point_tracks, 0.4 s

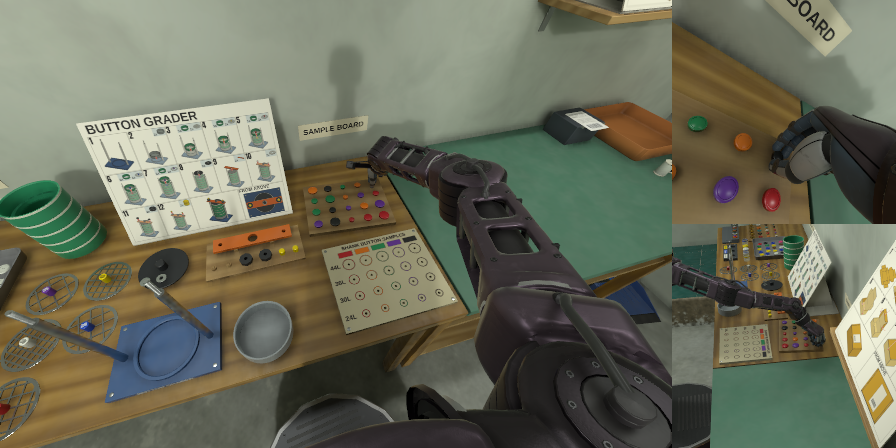R 111 -128 821, 0 63 78, 12 -77 62, 9, tips 13 29 104, 20 50 105, 5 50 105, -8 34 53, -18 33 48. Base. Head -20 51. Camera 582, 0 -63 -78
0: (375.9, 148.0, 0.728)
1: (371.1, 184.3, 0.813)
2: (371.4, 178.1, 0.830)
3: (0.013, 0.029, 0.104)
4: (0.020, 0.050, 0.105)
5: (0.005, 0.050, 0.105)
6: (-0.008, 0.034, 0.053)
7: (-0.018, 0.033, 0.048)
base: (0.000, 0.000, 0.000)
head: (-0.350, 0.889)

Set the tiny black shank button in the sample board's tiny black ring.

0: (379.6, 144.5, 0.702)
1: (374.3, 181.4, 0.789)
2: (374.3, 176.9, 0.801)
3: (0.013, 0.037, 0.102)
4: (0.019, 0.046, 0.104)
5: (0.005, 0.046, 0.104)
6: (-0.008, 0.034, 0.051)
7: (-0.017, 0.033, 0.046)
head: (-0.348, 0.889)
